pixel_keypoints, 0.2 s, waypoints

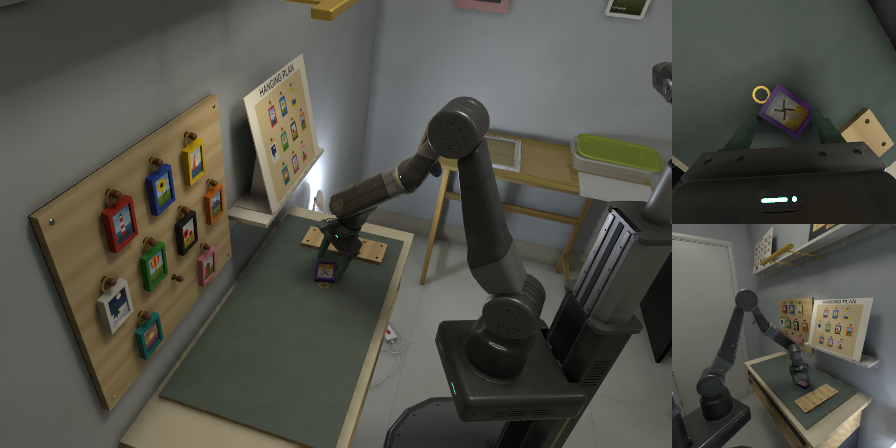R -17 114 1371, -36 78 51, -57 -62 54, 77. Base. Camera 953, 6 -81 -59

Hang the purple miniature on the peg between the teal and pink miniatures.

R504508496505573504479545492 B500500500
